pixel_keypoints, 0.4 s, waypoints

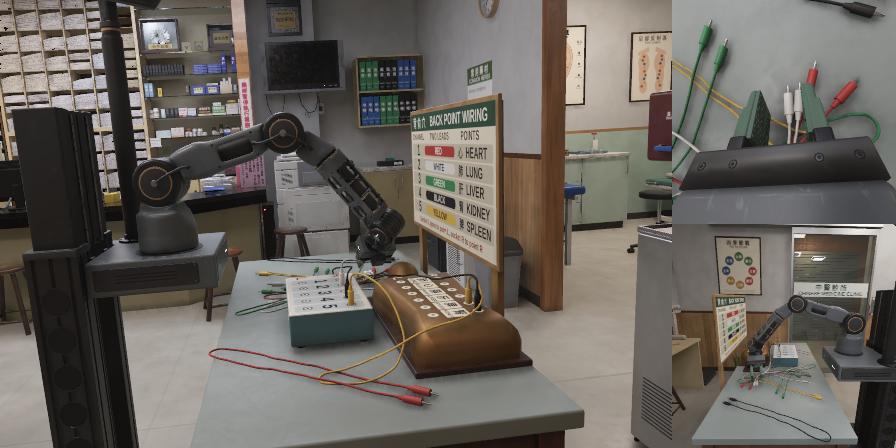R 87 99 1445, -21 49 85, 95 -9 29, 36. Base. Camera 390, -6 -98 -16

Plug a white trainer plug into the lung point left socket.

R542523500521554500539550500 B500500500
